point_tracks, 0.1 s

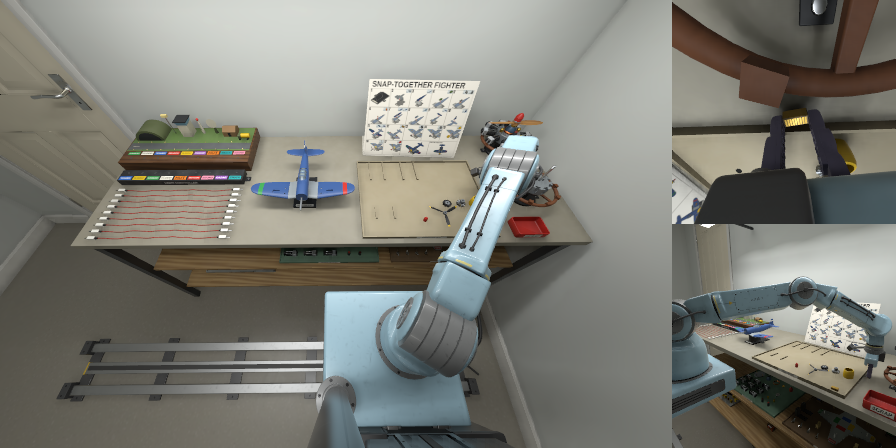R 614 -147 912, 0 53 85, 18 84 -52, 24. Base. Camera 722, 0 -53 -85
0: (504.7, 164.8, 0.810)
1: (482.9, 182.8, 0.923)
2: (488.7, 191.0, 0.900)
base: (0.000, 0.000, 0.000)

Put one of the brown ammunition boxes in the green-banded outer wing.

0: (507.6, 161.4, 0.796)
1: (486.7, 182.3, 0.904)
2: (489.4, 186.0, 0.893)
